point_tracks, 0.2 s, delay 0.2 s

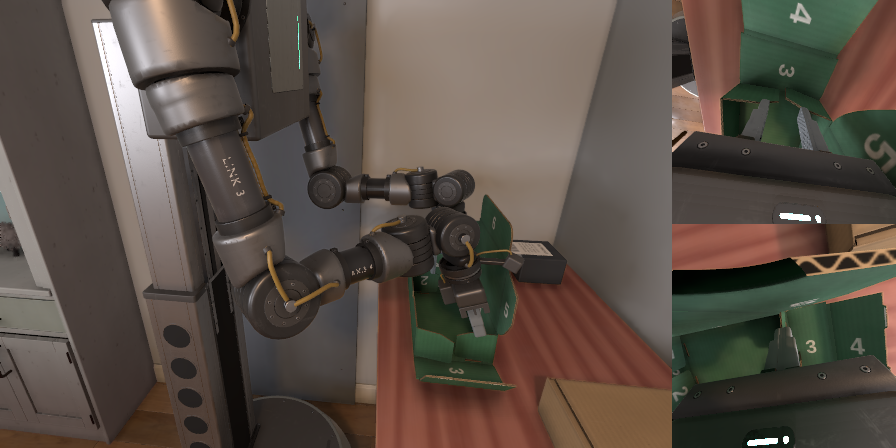R 266 195 658, 36 88 31, -14 38 -91, 0. L 267 110 871, 1 92 39, 99 5 -13, 41. Base. Camera 513, 0 -92 -38
0: (462.0, 273.9, 0.620)
1: (476.4, 324.1, 0.667)
2: (478.9, 331.1, 0.649)
10: (448.5, 223.0, 0.824)
11: (455.6, 268.4, 0.867)
12: (430.2, 266.8, 0.875)
base: (0.000, 0.000, 0.000)

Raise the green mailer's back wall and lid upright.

0: (462.7, 255.1, 0.570)
1: (478.2, 306.0, 0.627)
2: (482.8, 319.5, 0.595)
10: (448.2, 229.7, 0.831)
11: (455.0, 274.7, 0.873)
12: (429.5, 272.9, 0.881)
